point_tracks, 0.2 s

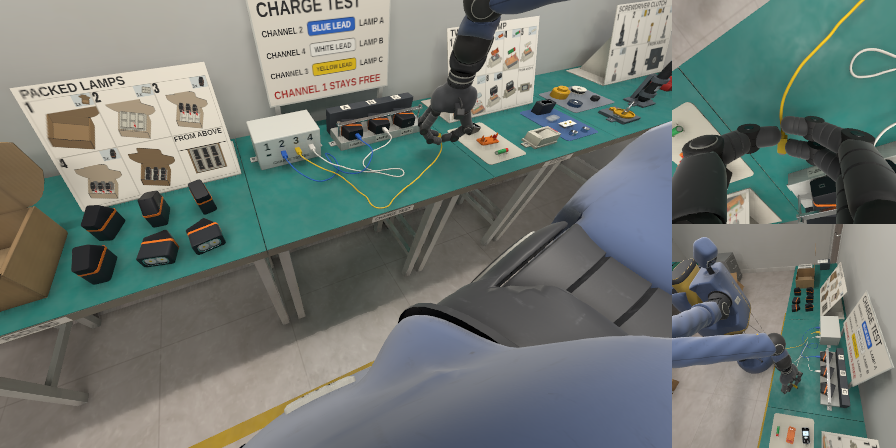R 313 -255 791, 6 53 85, -99 -9 12, 2, tips 0 -15 159, 15 6 160, -15 13 160. Base. Camera 518, 0 -64 -77
0: (450.8, 102.7, 0.689)
1: (441.8, 139.1, 0.789)
2: (434.4, 138.8, 0.792)
3: (0.000, -0.015, 0.159)
4: (0.015, 0.006, 0.160)
5: (-0.015, 0.013, 0.160)
base: (0.000, 0.000, 0.000)

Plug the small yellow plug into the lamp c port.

0: (445.3, 102.0, 0.706)
1: (435.3, 136.8, 0.810)
2: (429.1, 137.6, 0.809)
3: (0.000, -0.009, 0.156)
4: (0.015, 0.002, 0.158)
5: (-0.015, 0.008, 0.158)
